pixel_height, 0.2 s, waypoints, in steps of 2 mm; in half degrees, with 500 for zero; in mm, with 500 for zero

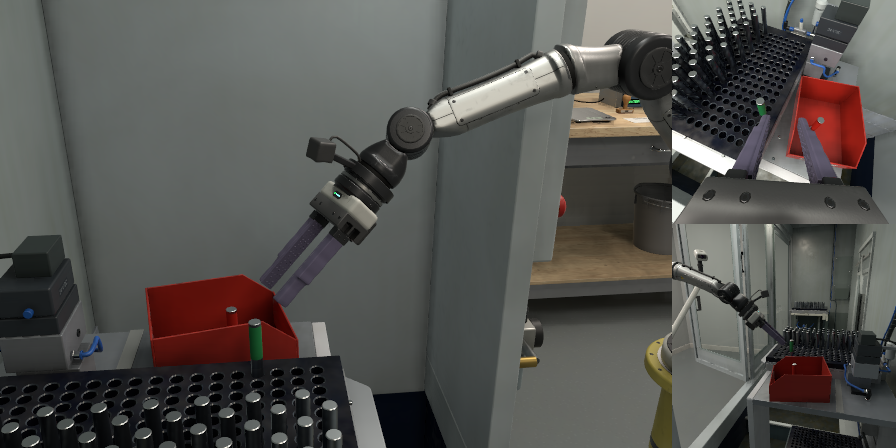R -69 346 666, -65 69 -30, -42 0 91, 40. Camera 1431, 0 37 93, 100 0 0

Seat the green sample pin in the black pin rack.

R287292545500492500500
